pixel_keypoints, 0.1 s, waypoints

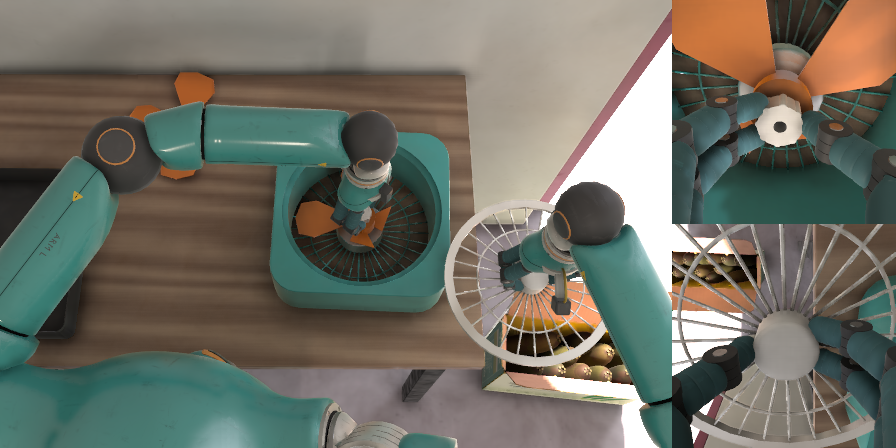R 274 72 1025, 0 35 94, -100 -1 1, 32, tips 0 -25 145, 12 23 146, -12 25 146. L 41 -22 1144, 0 35 94, 63 -73 27, 19, tips 0 18 146, 12 -18 147, -12 -19 147. Base. Camera 1156, 0 -35 -94

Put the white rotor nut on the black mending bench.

R721535500711577500683577500t500530487i500475490m500471487 L528429499526467498524488500t500487495i500509497m500511496 B500500500
